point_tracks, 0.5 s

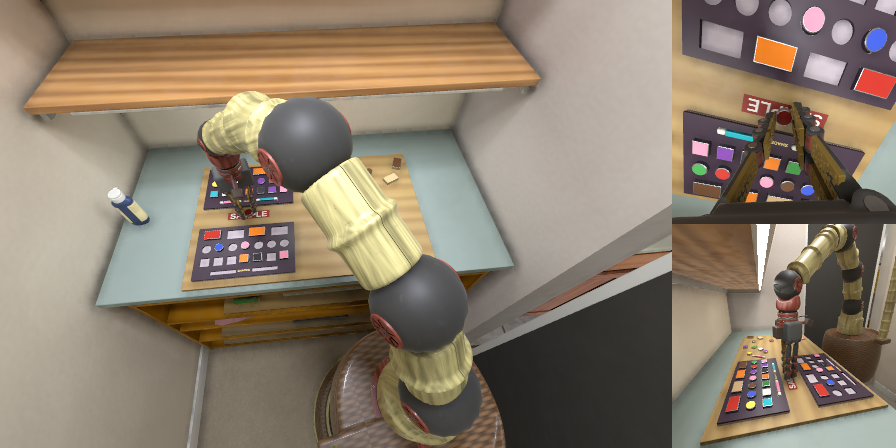R -273 -47 908, -1 54 84, -92 33 -22, 23. Camera 776, 0 -54 -84
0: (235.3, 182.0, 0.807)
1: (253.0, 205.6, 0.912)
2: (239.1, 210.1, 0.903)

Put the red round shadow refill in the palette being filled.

0: (235.3, 179.1, 0.777)
1: (252.3, 203.3, 0.883)
2: (240.6, 208.9, 0.872)
